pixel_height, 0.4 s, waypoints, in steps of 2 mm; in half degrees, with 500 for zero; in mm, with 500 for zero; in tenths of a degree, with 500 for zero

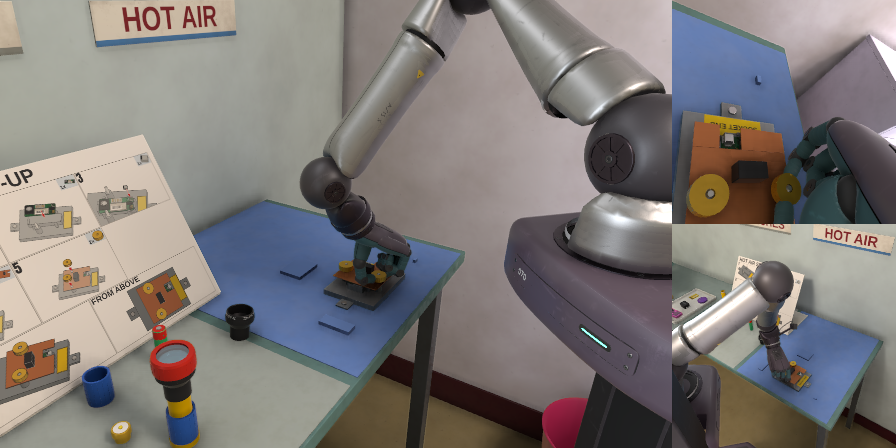R 84 464 768, 0 100 0, 89 0 45, 9, tips 14 30 106, 18 63 107, 6 45 63, -10 43 56, -22 42 51. Base. Camera 1273, 1 42 91, 100 -2 0

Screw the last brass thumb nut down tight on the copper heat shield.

R378281405500497500499t501499500i500501501m500500500r500500500l500500500 B500500499
